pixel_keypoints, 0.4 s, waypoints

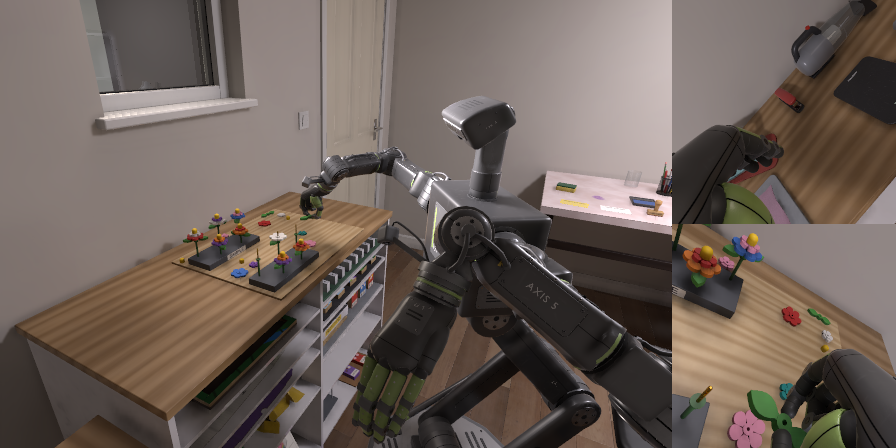R -84 -18 1342, 0 92 40, -69 -29 67, 3, tips 18 34 106, 18 59 108, 6 44 67, -10 41 60, -22 40 54. L 72 218 508, -1 92 39, 70 -27 66, 96, tips 15 12 123, 21 -106 124, 4 -106 125, -13 -107 122, -28 -104 102. Base. Camera 637, 1 -92 -40

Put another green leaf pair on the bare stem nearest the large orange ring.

R461437467464489471460488463t500502499i500498499m500500500r500500500l501501500 L561635500 B500500500
